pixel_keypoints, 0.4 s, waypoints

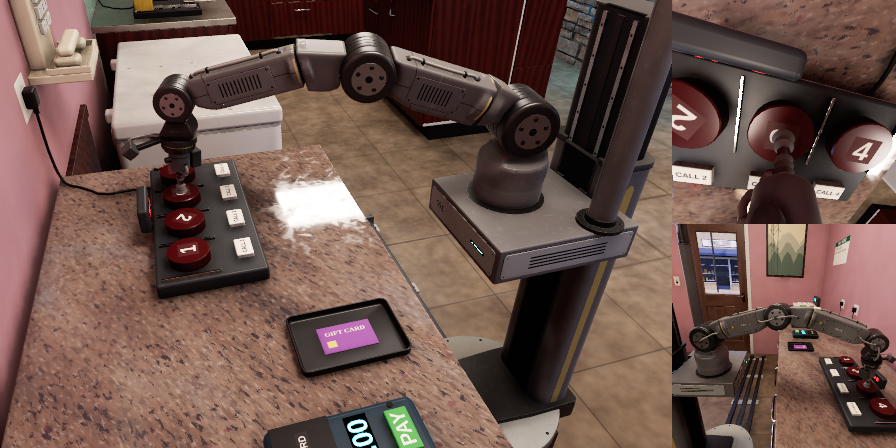R -314 -66 1102, -12 83 55, -70 -46 54, 40. Base. Camera 618, 1 -83 -56

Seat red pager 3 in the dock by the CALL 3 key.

R344352487352444487336424487 B500500500
